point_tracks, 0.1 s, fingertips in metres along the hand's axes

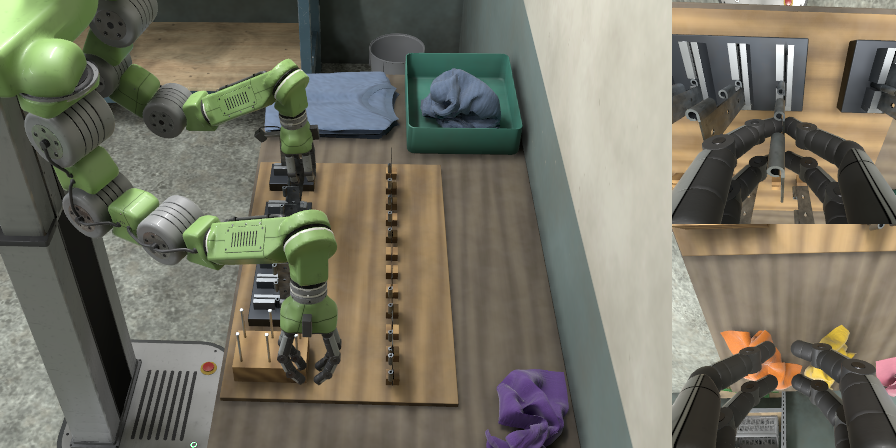R -44 245 1435, 0 89 47, 100 2 -4, 13, tips 18 -15 146, 18 14 147, -18 15 147, -18 -14 147. L -72 -109 1933, 12 73 67, 4 -68 73, 0, tips 18 5 146, 18 -7 146, -18 -5 145, -18 5 145. Base. Camera 1369, -2 -74 -68
0: (307.9, 309.0, 1.379)
1: (299.2, 368.5, 1.436)
2: (319.0, 369.0, 1.434)
3 thumb: (0.018, -0.015, 0.146)
4 index: (0.018, 0.014, 0.147)
5 middle: (-0.018, 0.015, 0.147)
6 ring: (-0.018, -0.014, 0.147)
10: (295.4, 132.2, 1.853)
11: (303.6, 172.1, 1.941)
12: (303.0, 177.7, 1.926)
13 thumb: (0.018, 0.005, 0.146)
14 index: (0.018, -0.007, 0.146)
15 middle: (-0.018, -0.005, 0.145)
16 ring: (-0.018, 0.005, 0.145)
base: (0.000, 0.000, 0.000)

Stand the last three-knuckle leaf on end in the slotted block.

0: (307.8, 308.9, 1.379)
1: (299.0, 368.4, 1.436)
2: (318.8, 368.9, 1.434)
3 thumb: (0.018, -0.014, 0.146)
5 middle: (-0.018, 0.014, 0.147)
10: (295.6, 132.5, 1.855)
11: (303.8, 172.3, 1.942)
12: (303.2, 177.9, 1.928)
13 thumb: (0.018, -0.010, 0.137)
14 index: (0.018, 0.015, 0.133)
15 middle: (-0.018, 0.017, 0.133)
16 ring: (-0.018, -0.016, 0.133)
